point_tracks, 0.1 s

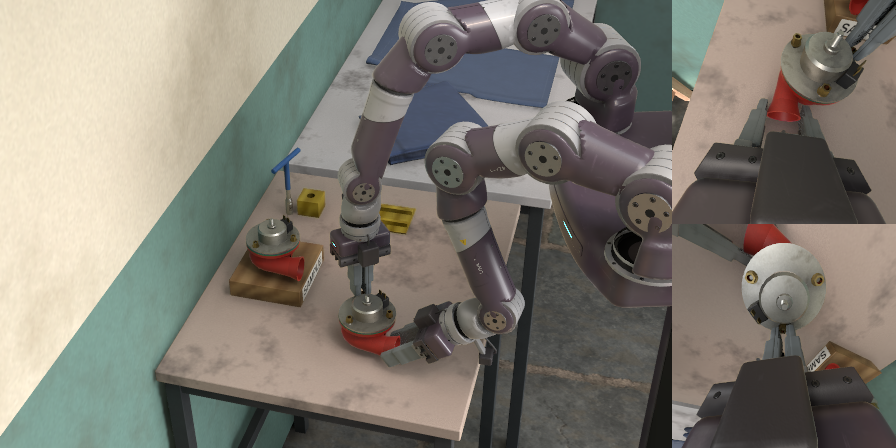R 44 111 1865, 2 82 58, -92 24 -30, 9. L 103 214 1811, -73 35 59, 35 -56 75, 46. Base. Camera 1269, -3 -81 -59
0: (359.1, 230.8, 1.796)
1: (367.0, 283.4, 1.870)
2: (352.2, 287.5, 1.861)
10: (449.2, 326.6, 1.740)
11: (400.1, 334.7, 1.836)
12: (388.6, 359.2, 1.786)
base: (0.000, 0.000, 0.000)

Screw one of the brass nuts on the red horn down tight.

0: (362.1, 230.6, 1.796)
1: (368.3, 285.3, 1.865)
2: (357.2, 284.6, 1.867)
10: (449.1, 326.8, 1.740)
11: (399.4, 336.5, 1.833)
12: (389.3, 358.2, 1.789)
